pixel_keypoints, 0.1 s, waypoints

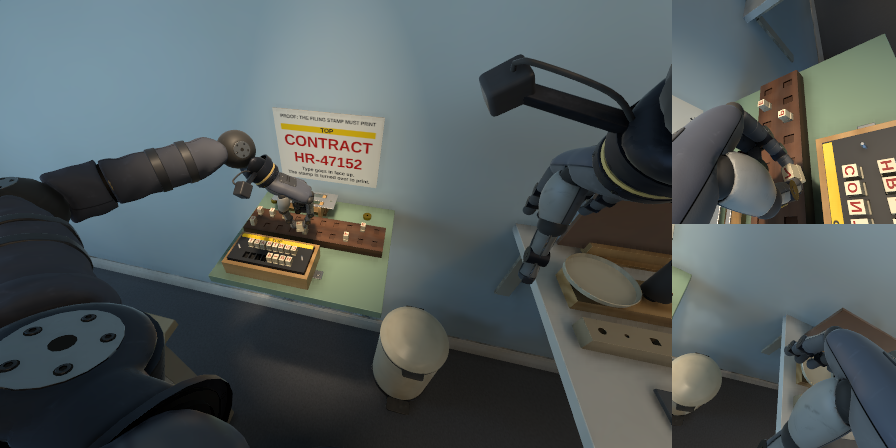R 227 14 311, 0 73 69, 52 -59 62, 96, tips 15 -12 123, 21 106 124, 4 106 125, -13 107 122, -28 104 102. L -89 -2 661, 0 73 69, -99 8 -9, 2, tips 15 -34 124, 16 -58 125, 7 -44 67, -10 -41 60, -21 -40 54. Camera 1352, 0 -73 -69

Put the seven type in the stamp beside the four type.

R764371501 L442448467446507478450512463t500495498i501504499m500500500r500500500l501500500
